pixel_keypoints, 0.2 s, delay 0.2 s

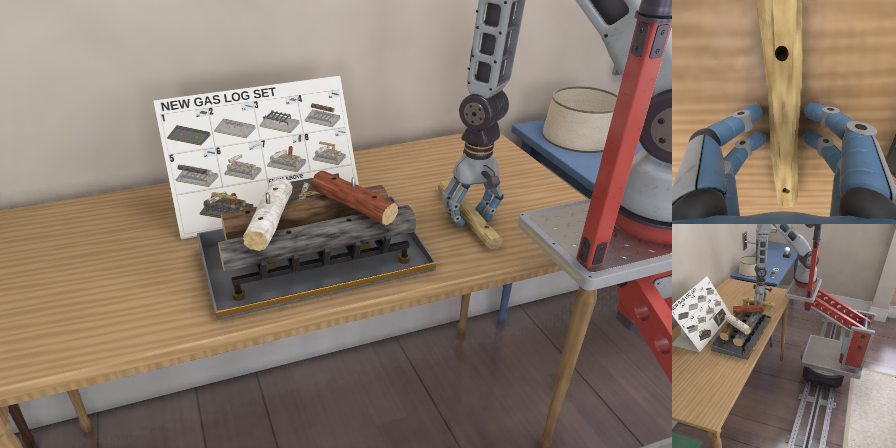R 301 -23 1339, 2 83 55, -96 16 -22, 46, tips 18 -32 147, 18 31 147, -18 31 147, -18 -31 146. Base. Camera 750, -2 -83 -56

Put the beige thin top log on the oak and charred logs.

R638412500643480499622485501t500508500i500492500m500491500r500508500 B500500500
